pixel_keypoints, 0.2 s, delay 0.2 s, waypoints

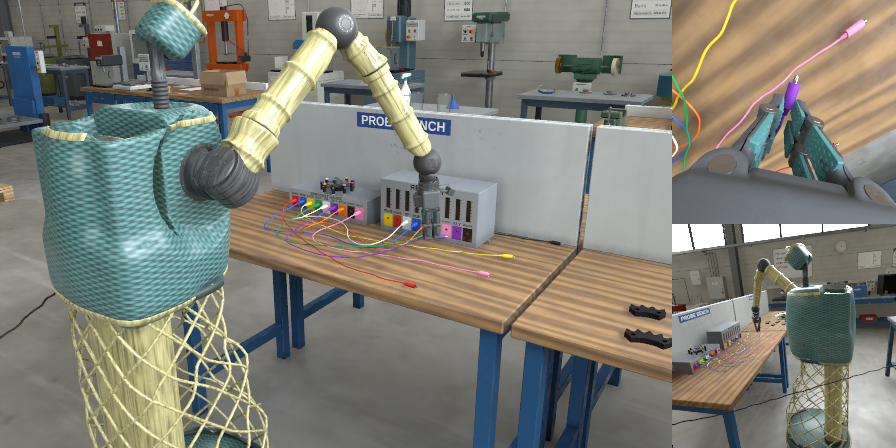R 302 29 1954, 10 95 31, 3 31 -95, 13. Base. Camera 774, -2 -95 -32

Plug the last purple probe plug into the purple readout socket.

R597453512597504510599507516 B500500500
